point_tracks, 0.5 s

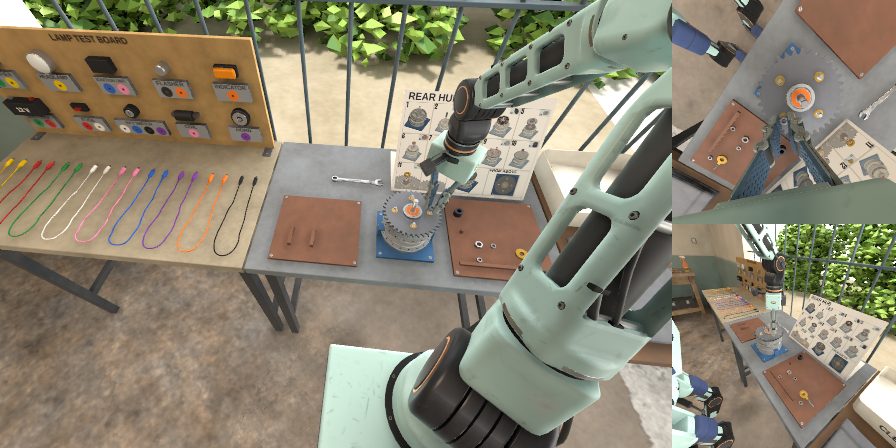R 244 -51 719, 0 58 82, -76 -54 38, 12. Base. Camera 710, 0 -57 -82
0: (448.6, 167.3, 0.621)
1: (438.8, 206.0, 0.713)
2: (427.3, 199.3, 0.725)
base: (0.000, 0.000, 0.000)

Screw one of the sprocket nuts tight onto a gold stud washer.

0: (446.8, 171.7, 0.632)
1: (436.9, 208.9, 0.724)
2: (426.5, 202.9, 0.735)
